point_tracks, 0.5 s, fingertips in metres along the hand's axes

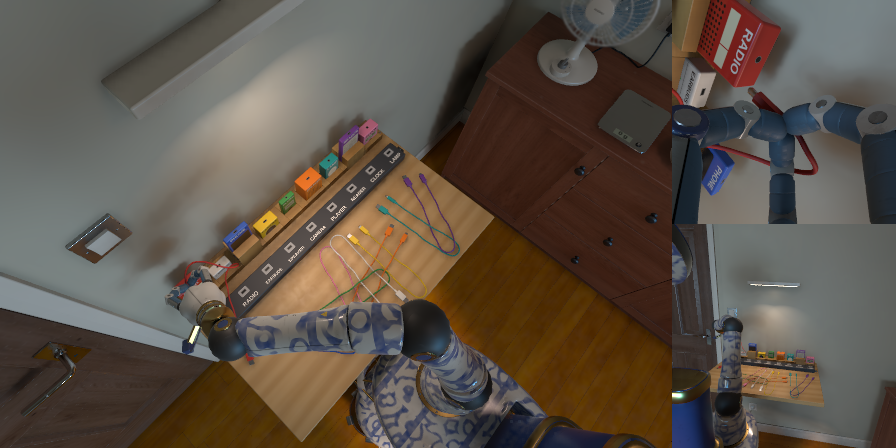R -329 135 888, -58 -26 77, -43 -71 -56, 0, tips 0 -6 130, 8 3 134, -8 3 133. Base. Camera 1052, 0 -39 -92
0: (204.9, 306.3, 0.795)
1: (190.1, 286.5, 0.894)
2: (184.4, 280.8, 0.882)
3 thumb: (0.000, -0.006, 0.130)
4 index: (0.008, 0.003, 0.134)
5 middle: (-0.008, 0.003, 0.133)
base: (0.000, 0.000, 0.000)

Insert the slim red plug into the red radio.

0: (194.7, 296.6, 0.815)
1: (182.3, 279.1, 0.916)
2: (171.2, 269.0, 0.893)
3 thumb: (0.000, 0.010, 0.117)
4 index: (-0.019, -0.011, 0.105)
5 middle: (0.018, -0.010, 0.105)
